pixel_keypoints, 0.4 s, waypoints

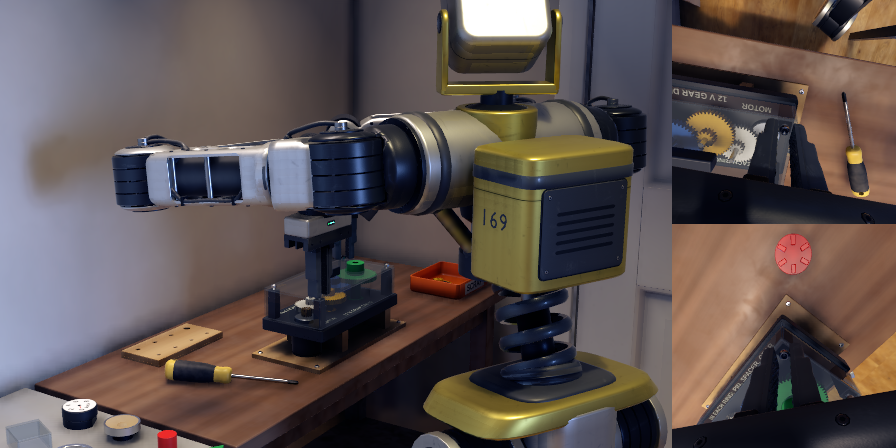R 13 48 1808, 0 97 24, 95 -7 29, 13. L -26 99 1596, 1 97 24, -60 19 -78, 13. Base. Camera 600, 0 -97 -24

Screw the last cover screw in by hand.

R507439500503541498509537502 L482481500483596502482590498 B500500500
